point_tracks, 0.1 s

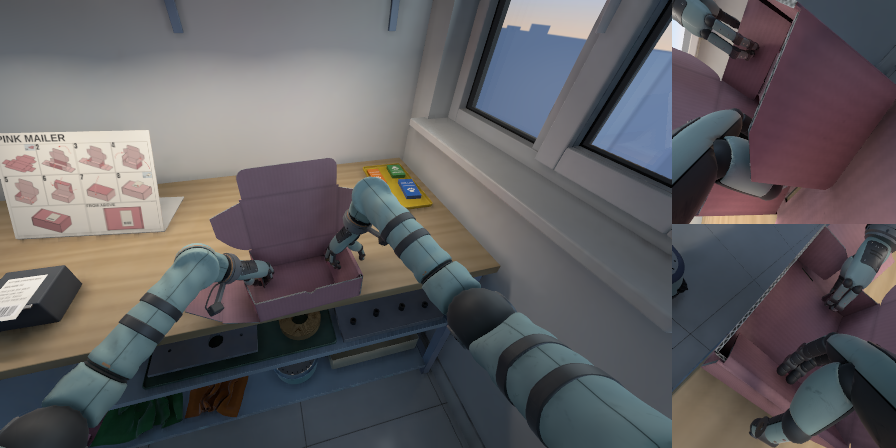R 33 92 685, 29 62 73, -94 32 11, 48, tips 13 9 105, 18 70 105, 3 70 105. L -190 148 695, -10 52 85, -88 35 -31, 0, tips 15 -37 102, 16 -46 104, 5 -46 104. Base. Head -7 33. Camera 1378, 2 -76 -65
0: (334.3, 231.2, 0.598)
1: (361.3, 255.7, 0.682)
2: (335.5, 263.9, 0.689)
3: (0.013, 0.009, 0.105)
4: (0.018, 0.070, 0.105)
5: (0.003, 0.070, 0.105)
10: (252.5, 262.4, 0.593)
11: (256.2, 282.8, 0.692)
12: (263.8, 279.6, 0.698)
13: (0.015, -0.037, 0.102)
14: (0.016, -0.046, 0.104)
15: (0.005, -0.046, 0.104)
base: (0.000, 0.000, 0.000)
head: (-0.122, 0.577)

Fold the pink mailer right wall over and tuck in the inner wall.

0: (339.2, 232.6, 0.604)
1: (358.1, 256.8, 0.697)
2: (335.9, 264.0, 0.695)
3: (0.013, 0.015, 0.105)
4: (0.018, 0.066, 0.105)
5: (0.003, 0.069, 0.105)
10: (253.5, 265.9, 0.602)
11: (256.6, 286.1, 0.700)
12: (264.2, 282.9, 0.706)
13: (0.018, -0.064, 0.086)
14: (0.016, -0.026, 0.093)
15: (0.004, -0.038, 0.100)
